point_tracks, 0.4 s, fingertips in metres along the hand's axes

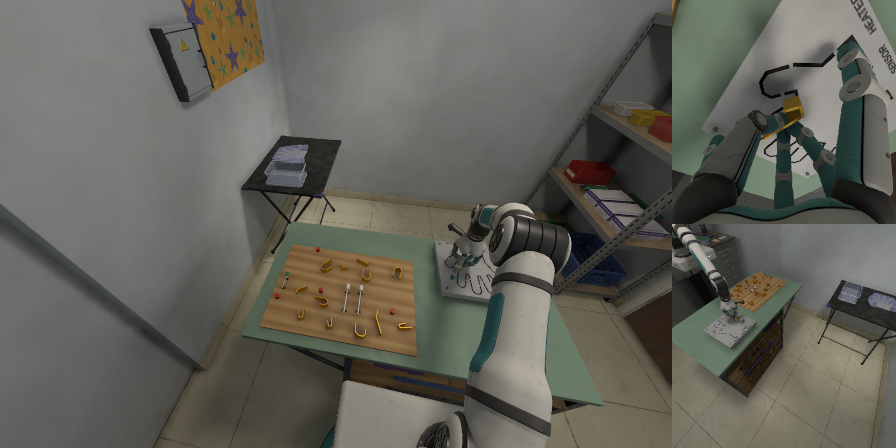R 510 153 992, 4 72 69, 92 24 -31, 1, tips 0 -6 146, 90 -29 145, 5 7 146, -6 8 147, -89 -29 145. Base. Head 11 44. Camera 1714, 0 -72 -70
0: (471.2, 241.0, 0.908)
1: (458.3, 260.1, 0.995)
2: (463.9, 261.6, 0.988)
3 thumb: (0.000, -0.006, 0.146)
4 index: (0.090, -0.029, 0.145)
5 middle: (0.005, 0.007, 0.146)
6 ring: (-0.006, 0.008, 0.147)
7 little: (-0.089, -0.029, 0.145)
base: (0.000, 0.000, 0.000)
head: (0.198, 0.771)

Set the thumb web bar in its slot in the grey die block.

0: (470.4, 242.4, 0.914)
1: (456.9, 261.1, 1.001)
2: (463.9, 263.0, 0.993)
3 thumb: (-0.003, 0.014, 0.132)
4 index: (0.089, -0.029, 0.145)
5 middle: (-0.009, -0.013, 0.128)
6 ring: (0.004, -0.003, 0.138)
base: (0.000, 0.000, 0.001)
